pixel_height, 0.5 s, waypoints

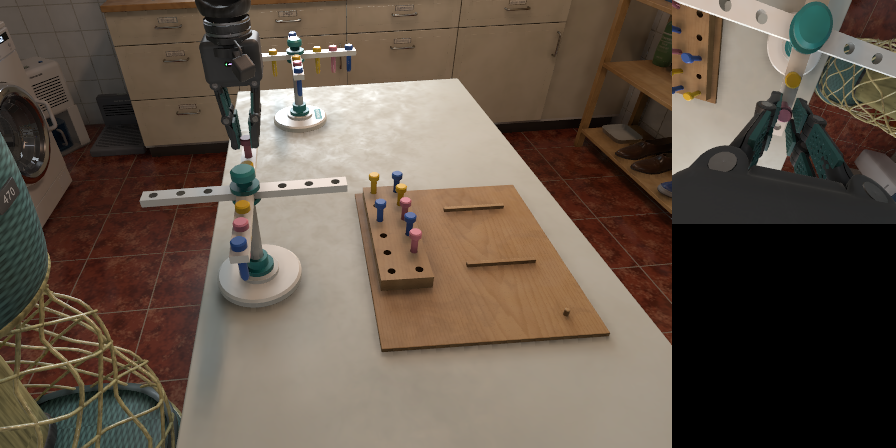R -154 344 682, 0 100 0, -100 0 -9, 17. Base. Camera 573, -2 62 79, 100 2 0

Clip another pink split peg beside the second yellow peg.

R246147201500500500483 B500500500
